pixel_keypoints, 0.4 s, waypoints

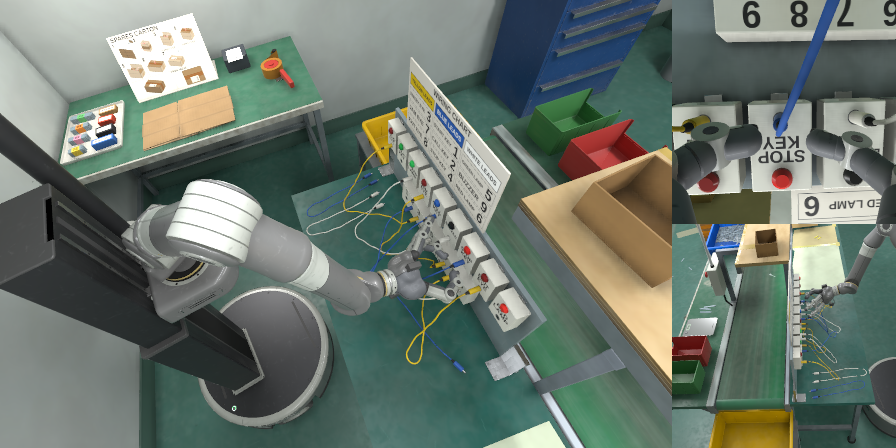R 290 101 862, 92 -19 34, -34 -81 49, 34, tips 0 -29 158, 30 122 159, 0 28 160, -30 122 159. Base. Camera 1781, -13 -54 -83

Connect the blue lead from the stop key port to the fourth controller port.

R548584433591594465580560469t500499500i500503498m500499500r500503498 B500500500
